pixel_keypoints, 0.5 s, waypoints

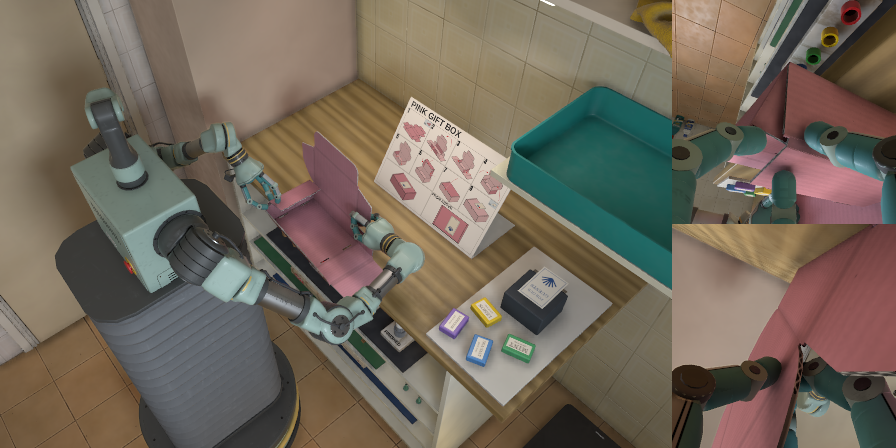R 55 -19 1718, -57 -45 69, -82 40 -41, 0, tips 0 -10 144, 3 3 141, -7 4 143. L -198 -69 1800, 53 76 38, 0 -45 90, 33, tips 0 24 146, 17 -12 145, -24 -14 147. Base. Camera 2191, -5 -65 -76

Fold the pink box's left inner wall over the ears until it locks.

R544519501522487502514493500t500517490i485490488m520490485 L411417500434459502433472498t500499499i513498503m502502499 B500499500
